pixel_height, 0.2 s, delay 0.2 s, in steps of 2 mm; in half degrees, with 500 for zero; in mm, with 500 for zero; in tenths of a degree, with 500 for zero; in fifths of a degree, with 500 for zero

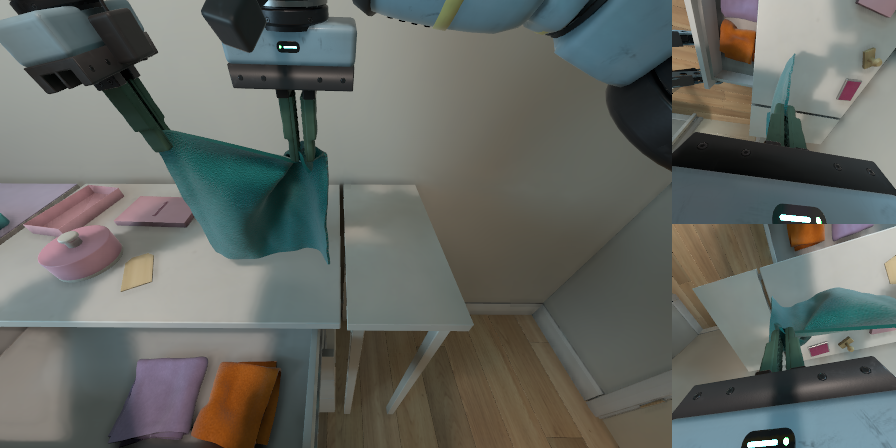R -40 131 281, -2 100 9, -100 -2 3, 6. L -213 123 291, 17 98 7, -1 -7 100, 3. Base. Head 0 42. Camera 1244, 0 67 74, 100 0 0

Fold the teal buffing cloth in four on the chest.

R308154551506496498499 L176103579512497516497
